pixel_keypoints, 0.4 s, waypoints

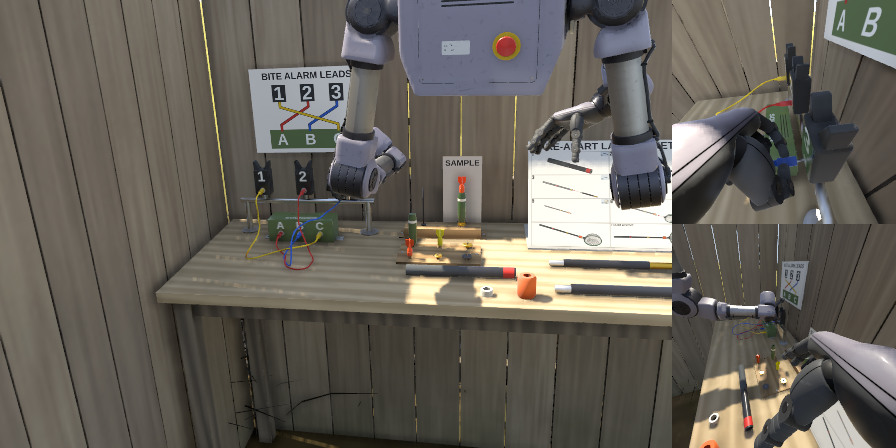R 515 -170 1514, -39 92 5, -62 -30 72, 96, tips 15 -12 123, 26 105 124, 5 106 125, -16 106 122, -40 102 103. L 24 -82 1870, 13 65 74, 99 -14 -5, 0, tips 15 -34 108, 22 -55 110, 5 -45 64, -12 -42 57, -28 -39 52. Base. Camera 696, -6 -94 -34

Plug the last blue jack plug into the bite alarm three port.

R735321500t500500500i500500500m500500500r500500500 L506409505510453506507454505t503485493i499513491m500500499r500499499l500499499 B500500500
